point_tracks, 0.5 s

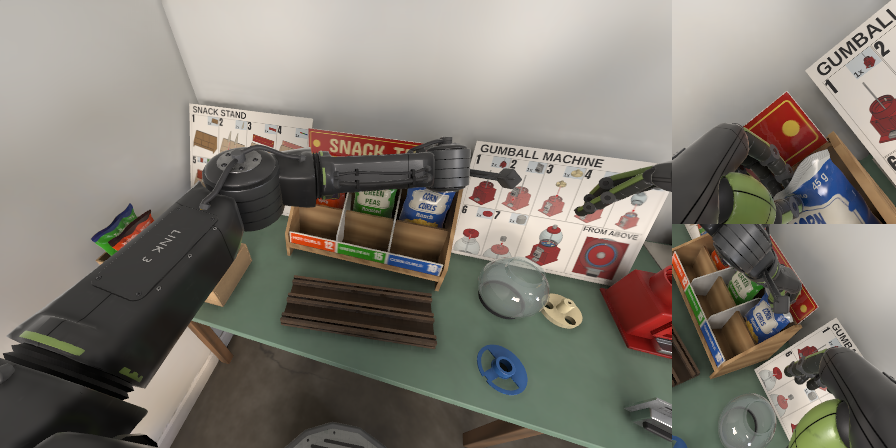R 372 17 327, -1 70 71, -31 -68 67, 96, tips 15 -12 123, 21 106 124, 4 106 125, -13 107 122, -28 104 102. L 229 -97 610, 10 40 91, -26 89 -37, 2, tips 17 -37 125, 22 -51 122, 4 -56 123, -12 -51 119, -28 -57 109. Base. Head 9 45. Camera 582, 0 -70 -71
0: (736.5, 150.3, 0.242)
1: (686.7, 273.6, 0.288)
2: (586.7, 207.1, 0.366)
3: (0.015, -0.012, 0.123)
4: (0.021, 0.106, 0.124)
5: (0.004, 0.106, 0.125)
6: (-0.013, 0.107, 0.122)
7: (-0.028, 0.104, 0.102)
10: (447.6, 147.6, 0.501)
11: (432.0, 185.5, 0.606)
12: (433.1, 177.8, 0.614)
13: (0.017, -0.037, 0.125)
14: (0.022, -0.051, 0.122)
15: (0.004, -0.056, 0.123)
16: (-0.012, -0.051, 0.119)
17: (-0.028, -0.057, 0.109)
base: (0.000, 0.000, 0.000)
head: (0.158, 0.787)

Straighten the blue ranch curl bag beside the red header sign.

0: (736.2, 150.2, 0.242)
1: (686.5, 273.5, 0.288)
2: (586.5, 207.0, 0.366)
10: (446.1, 154.4, 0.508)
11: (430.9, 190.4, 0.613)
12: (432.0, 183.3, 0.620)
13: (0.017, -0.049, 0.121)
14: (0.021, -0.043, 0.118)
16: (-0.012, -0.050, 0.118)
